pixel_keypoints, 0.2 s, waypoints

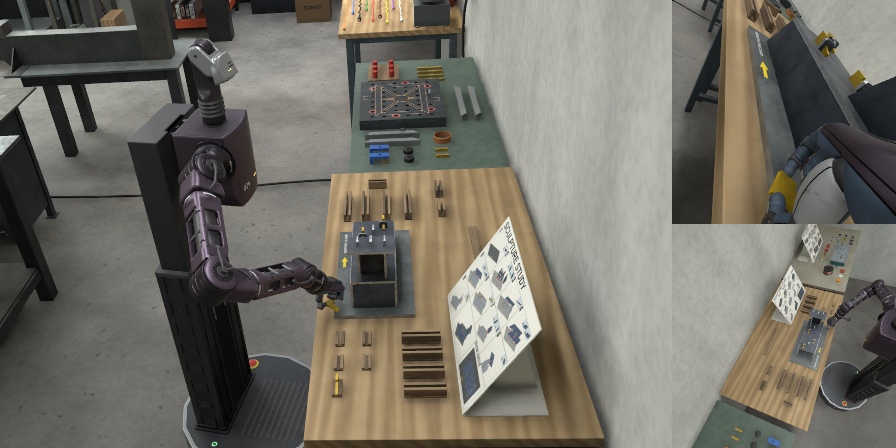R -18 219 1854, 7 83 56, 67 -46 59, 10, tips 15 23 91, 15 54 92, 5 38 52, -9 36 47, -18 35 43. Base. Camera 1246, -7 -83 -56

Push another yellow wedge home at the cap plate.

R491577483492632485496626483t500505498i501493497m500500500r500500500l500500500 B500500500
